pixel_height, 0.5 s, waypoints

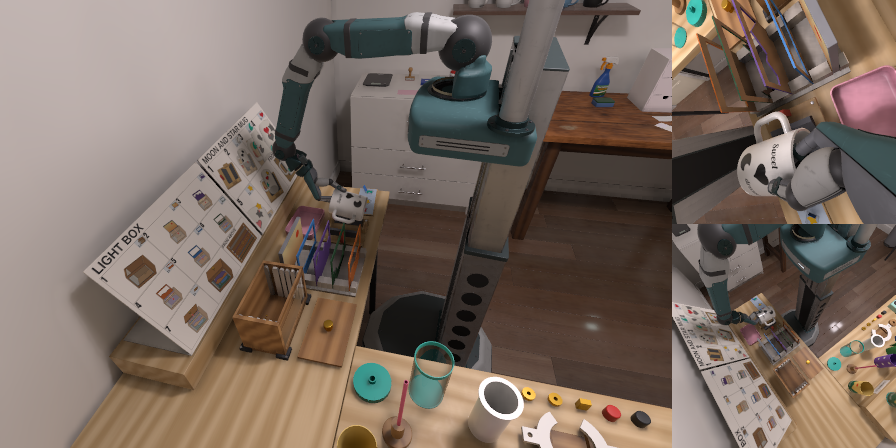R -10 696 967, 98 21 1, -19 92 -35, 0, tips 17 41 123, 21 55 126, 6 53 124. Base. Camera 849, -3 65 76, 100 5 0

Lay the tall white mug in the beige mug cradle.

R340203112489483500500t500530484i498474486m500490495 B500500500
